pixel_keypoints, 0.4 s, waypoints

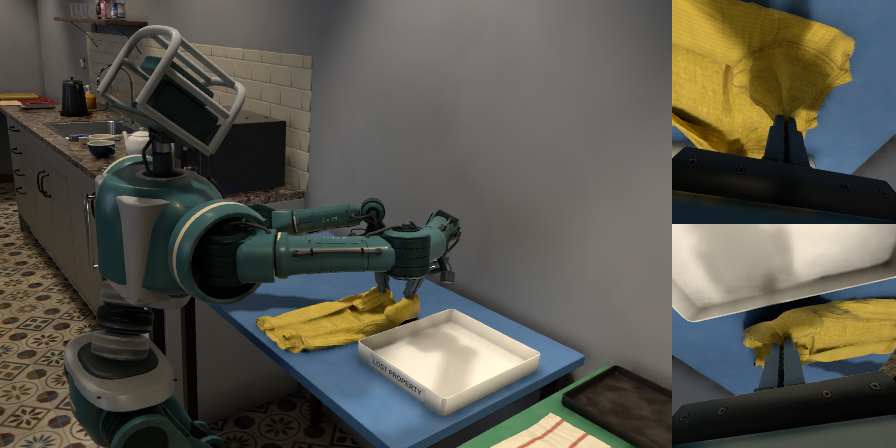R 180 165 1437, -28 77 58, -79 16 -60, 3. L 126 168 1557, 15 97 21, 79 -25 56, 3. Base. Camera 1507, 5 -95 -31

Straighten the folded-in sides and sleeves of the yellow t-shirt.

R594548495577600494573602497 L543528493555591491548595491 B500500500
